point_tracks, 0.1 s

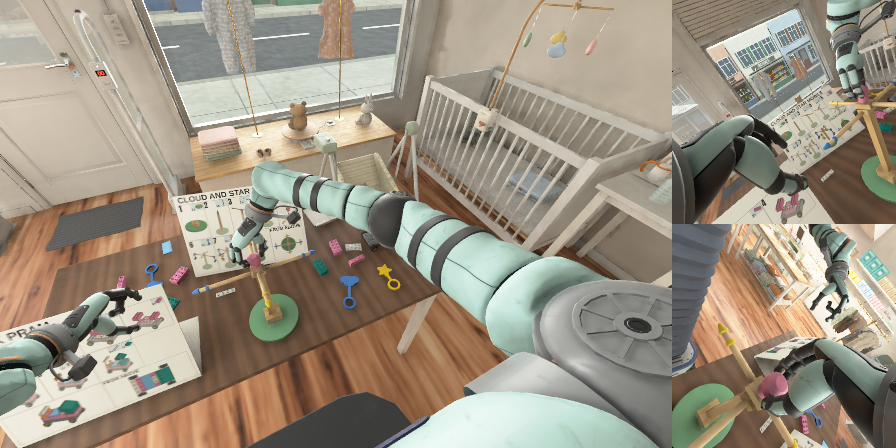R -204 84 659, 0 70 72, -75 47 -46, 29, tips 13 14 105, 20 56 106, 5 54 106. L -390 171 526, 24 36 90, 20 89 -41, 28, tips 12 -11 105, 13 -67 105, 5 -37 62. Base. Head -25 46. Camera 859, 0 -69 -72
0: (238.4, 223.3, 0.573)
1: (259.7, 252.5, 0.670)
2: (241.8, 263.1, 0.647)
3: (0.013, 0.014, 0.105)
4: (0.020, 0.056, 0.106)
5: (0.005, 0.054, 0.106)
10: (62.9, 305.7, 0.418)
11: (132.4, 324.0, 0.516)
12: (135.1, 298.5, 0.536)
13: (0.012, -0.011, 0.105)
14: (0.013, -0.067, 0.105)
15: (0.005, -0.037, 0.062)
base: (0.000, 0.000, 0.000)
head: (-0.431, 0.803)

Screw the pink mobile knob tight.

0: (238.8, 223.2, 0.573)
1: (256.9, 254.2, 0.666)
2: (245.4, 261.0, 0.652)
3: (0.014, 0.026, 0.103)
4: (0.019, 0.052, 0.105)
5: (0.005, 0.051, 0.104)
10: (63.4, 305.5, 0.418)
11: (132.7, 323.9, 0.516)
12: (135.4, 298.3, 0.536)
